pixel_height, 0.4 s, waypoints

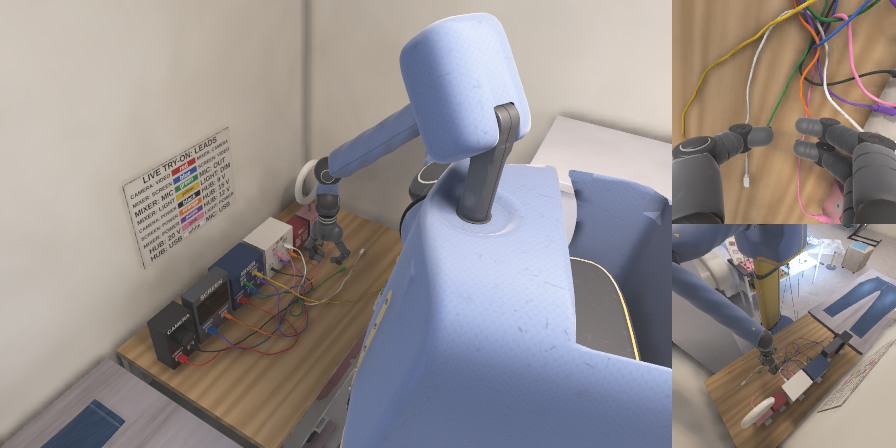R 16 1154 1276, 2 100 3, -94 1 35, 23, tips 0 -23 158, 15 22 160, -15 22 160. Base. Camera 1234, 3 61 79, 100 -4 0

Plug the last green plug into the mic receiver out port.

R338260057499535500499t500500500i500500500m500500500
